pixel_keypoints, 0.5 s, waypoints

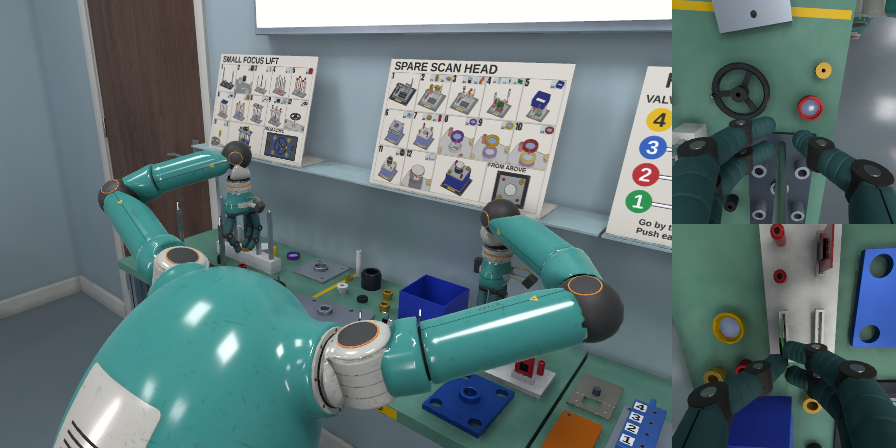R 333 201 1069, 5 92 39, -64 33 -69, 0, tips 0 -7 145, 12 7 147, -12 8 146. L -242 54 1303, 0 94 33, -65 25 -72, 14, tips 0 16 146, 12 -15 147, -12 -15 147. Base. Camera 651, 0 -94 -34

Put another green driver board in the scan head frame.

R584537425588618422583625419t500512494i500490495m500492496 L404464500402532502411528498t500500500i500500500m500500500 B500500500
